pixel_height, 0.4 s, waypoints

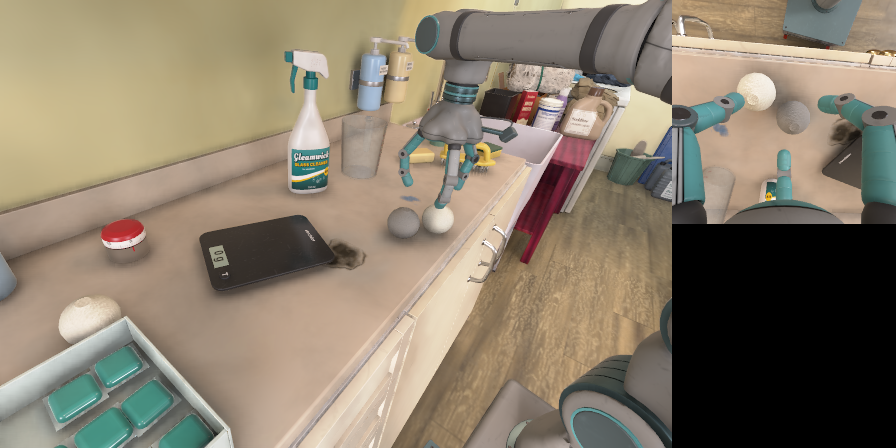R 236 309 642, -1 100 -1, -89 -1 -45, 104, tips 0 -67 179, 51 30 179, -51 30 179. Camera 446, 4 55 84, 100 -7 0

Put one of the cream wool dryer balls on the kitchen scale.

R440191116501505499499t500505501i502501500m498501500
